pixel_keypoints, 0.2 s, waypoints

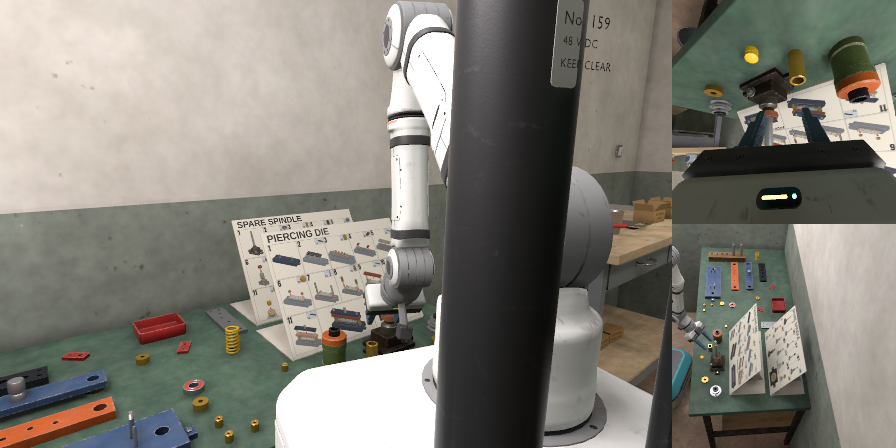R 103 202 880, -11 58 81, -99 2 -15, 51. Base. Camera 462, 0 -98 -18

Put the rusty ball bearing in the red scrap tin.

R566592541572628535537628539
